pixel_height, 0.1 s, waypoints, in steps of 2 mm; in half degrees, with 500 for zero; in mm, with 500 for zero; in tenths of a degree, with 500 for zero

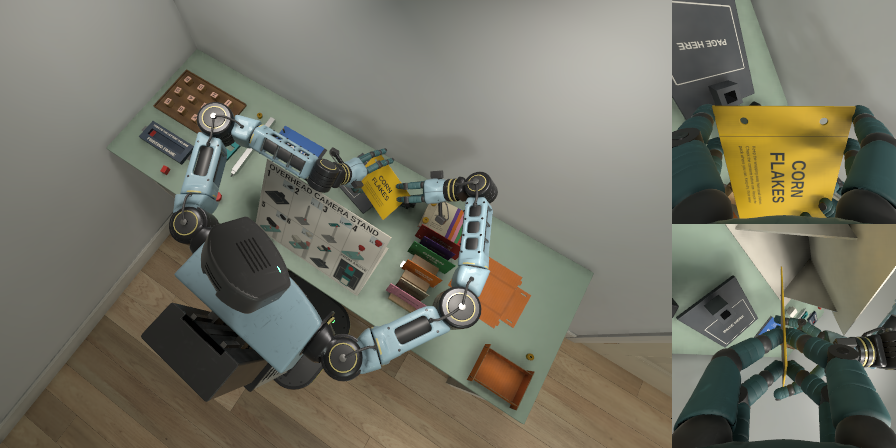R 169 1009 408, -79 58 19, -61 -71 -36, 0, tips 19 -6 130, 19 7 131, -19 7 131, -19 -6 131. L 88 1047 491, 63 69 37, 58 -73 36, 112, tips 19 69 129, 19 -70 129, -19 -70 129, -19 70 129. Base. Camera 2009, -2 95 30, 100 2 0

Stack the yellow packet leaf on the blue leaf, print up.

R401191500501499500500t500508497i500487494m500487494r500513493 L371171481500501500494t500494502i500508503m500506502r500492503 B500500500
